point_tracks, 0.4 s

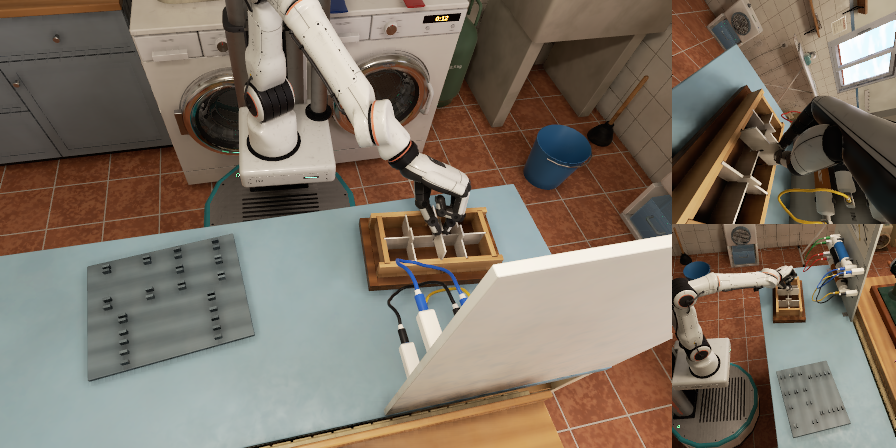R 237 8 971, 11 88 46, 99 -11 -4, 0, tips 22 58 176, 24 77 178, 9 62 93, -13 58 84, -29 55 79. Camera 1733, 5 -55 -84
0: (440.1, 176.9, 0.917)
1: (435.6, 227.1, 0.972)
2: (444.5, 226.1, 0.971)
3: (0.022, 0.058, 0.176)
4: (0.024, 0.077, 0.178)
5: (0.009, 0.062, 0.093)
6: (-0.013, 0.058, 0.084)
7: (-0.029, 0.055, 0.079)

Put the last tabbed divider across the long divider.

0: (438.4, 180.2, 0.925)
1: (434.1, 229.7, 0.980)
2: (442.9, 228.7, 0.980)
3: (0.023, 0.073, 0.170)
4: (0.026, 0.062, 0.172)
6: (-0.014, 0.058, 0.083)
7: (-0.027, 0.055, 0.080)
